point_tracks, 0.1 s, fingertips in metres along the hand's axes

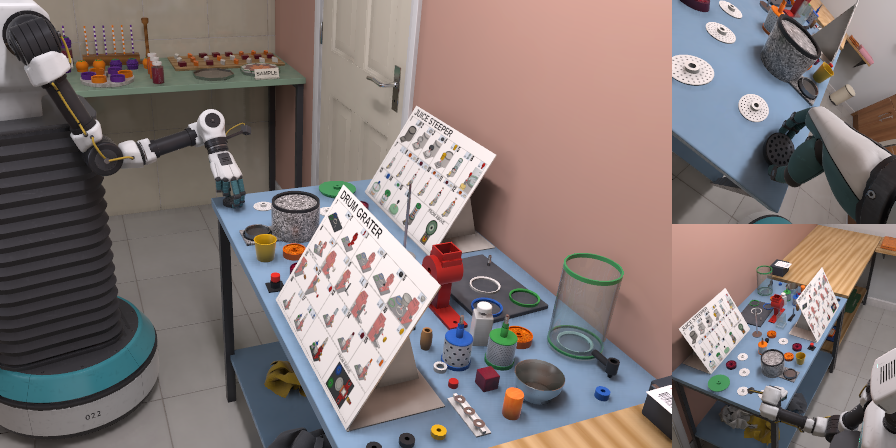R -296 -71 1900, -3 89 45, 52 40 -75, 50, tips 15 14 124, 24 80 125, 6 80 125, -10 40 61, -21 40 55. Base. Camera 822, 4 -89 -45
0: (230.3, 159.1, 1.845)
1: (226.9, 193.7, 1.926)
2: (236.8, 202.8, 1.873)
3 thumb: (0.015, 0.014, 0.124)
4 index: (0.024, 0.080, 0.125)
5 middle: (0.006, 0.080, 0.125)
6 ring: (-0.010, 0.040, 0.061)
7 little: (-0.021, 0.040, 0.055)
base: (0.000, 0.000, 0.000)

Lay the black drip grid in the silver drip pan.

0: (232.4, 152.3, 1.823)
1: (230.0, 188.5, 1.898)
2: (237.7, 195.7, 1.856)
3 thumb: (0.016, 0.028, 0.123)
4 index: (0.023, 0.072, 0.124)
5 middle: (0.006, 0.072, 0.123)
6 ring: (-0.010, 0.041, 0.058)
7 little: (-0.021, 0.040, 0.053)
